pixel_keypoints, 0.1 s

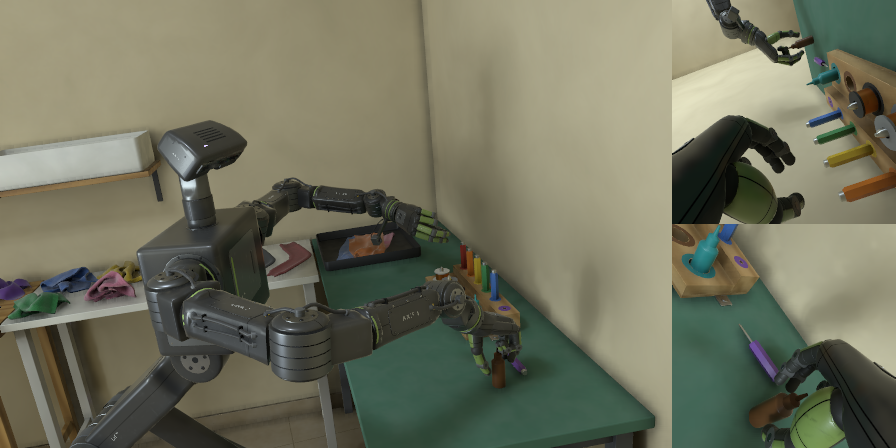R 316 270 1105, 27 92 29, 81 -38 45, 42, tips 15 18 124, 24 75 126, 6 75 125, -10 40 66, -22 39 60. L 285 27 1493, 96 25 -8, 14 -22 97, 29, tips 15 -25 125, 24 -69 126, 7 -69 125, -10 -40 66, -21 -39 60. Base. Camera 663, -12 -95 -29

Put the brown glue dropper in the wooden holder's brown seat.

R647623500649714501668693498t500501500i500498500m500499500l501500499 L562497500605510502606517497t500500500i500500500m500500500r500500500l500500500 B500500500
